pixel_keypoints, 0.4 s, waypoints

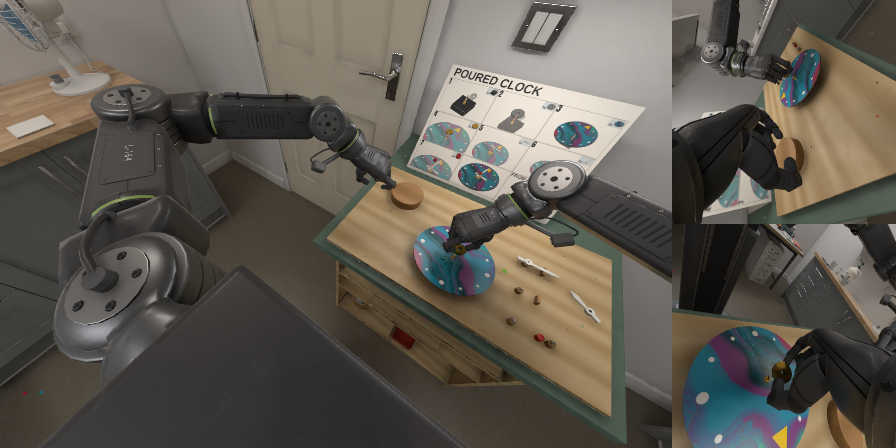R 270 58 499, -2 58 81, -99 8 -8, 12, tips 15 22 91, 15 55 92, 5 38 54, -8 36 48, -18 35 44. L 96 -93 547, 19 35 92, -89 -32 31, 18, tips 14 -18 90, 14 -61 91, 5 -37 62, -8 -34 55, -18 -33 50. Base. Camera 506, 0 -59 -80

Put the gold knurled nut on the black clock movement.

R648495525622542519614543521t500505498i501492496m500500499r500500499l500500499 L536395500532440498544444502t500500500i500500500m501500500r500501500l501500500 B500500500
